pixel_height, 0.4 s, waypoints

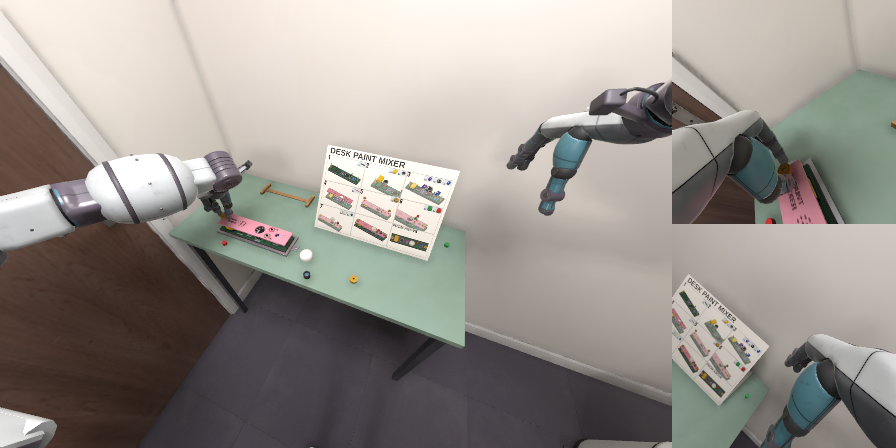R 393 276 367, 0 100 0, 16 0 99, 119, tips 21 -14 152, 30 130 154, 6 130 155. L -410 578 576, 0 100 -2, 93 -1 -36, 7, tips 21 -40 153, 25 -78 155, 9 -56 87. Base. Head 9 48. Camera 645, 0 74 67, 100 0 0

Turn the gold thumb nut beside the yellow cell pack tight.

R530181369 L222213066500500500493t493485498i509516497m500500499 B500500500 E500500
